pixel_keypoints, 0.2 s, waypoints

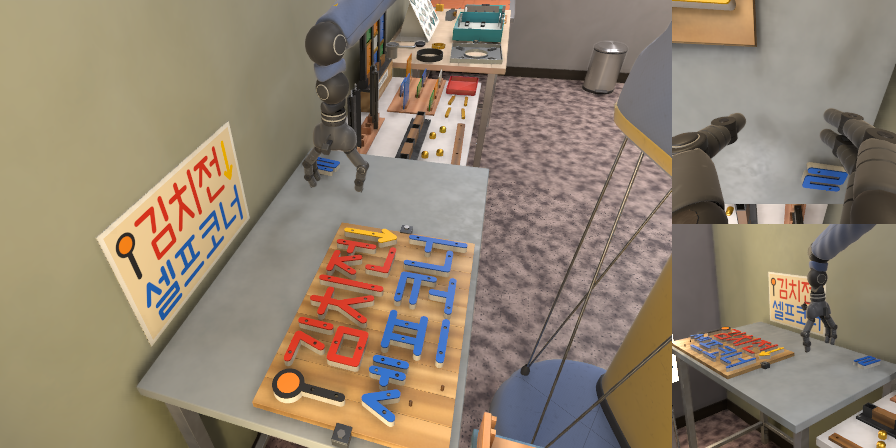R 1 -115 1193, 4 76 65, -94 -19 28, 102, tips 0 -63 177, 15 62 178, -15 62 178. Base. Camera 724, -5 -78 -62

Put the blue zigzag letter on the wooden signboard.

R494360541517424537475411541t500499500i500500500m500500500 B500500500
